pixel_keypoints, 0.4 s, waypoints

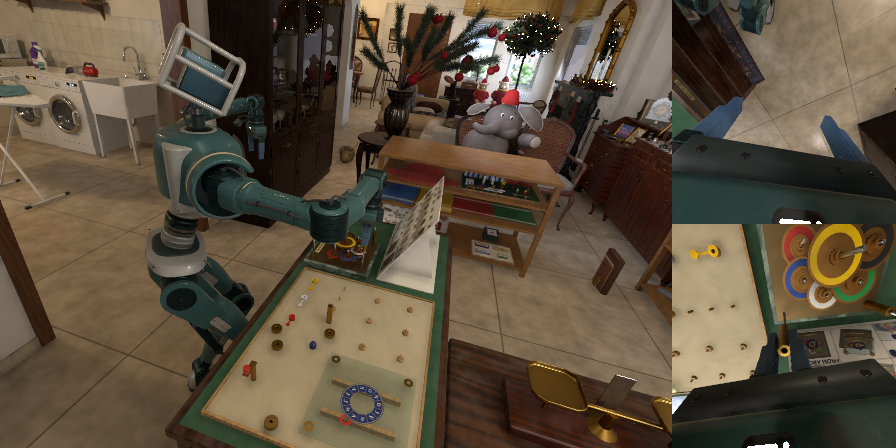R 96 50 1131, -8 88 48, 20 -45 87, 15. L -347 -312 1515, -9 88 47, -53 -44 72, 110. Base. Camera 714, 9 -88 -47

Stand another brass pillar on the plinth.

R533476503528527509528523498 L419350500 B500500500
